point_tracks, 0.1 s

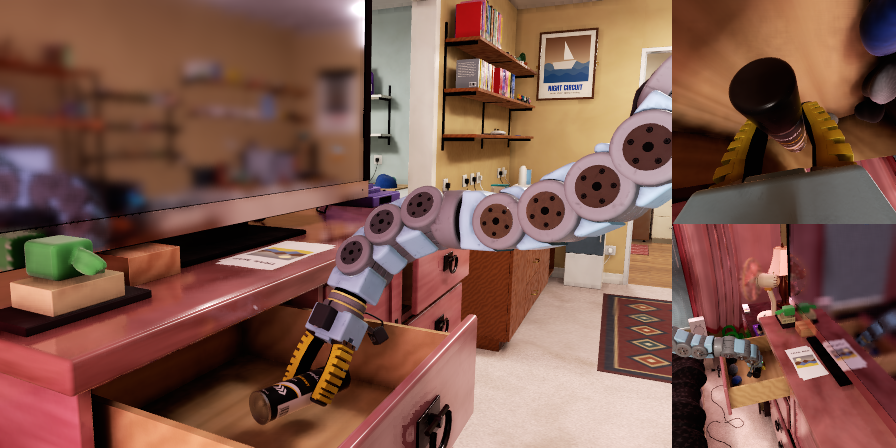R -46 257 838, -43 87 -26, 70 13 -71, 45. Base. Camera 1262, 0 -99 -15
0: (338.0, 319.7, 0.869)
1: (291.0, 384.2, 0.861)
2: (319.1, 398.9, 0.815)
base: (0.000, 0.000, 0.000)

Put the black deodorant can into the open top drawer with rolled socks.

0: (338.9, 335.3, 0.874)
1: (294.6, 401.1, 0.861)
2: (318.1, 413.9, 0.822)
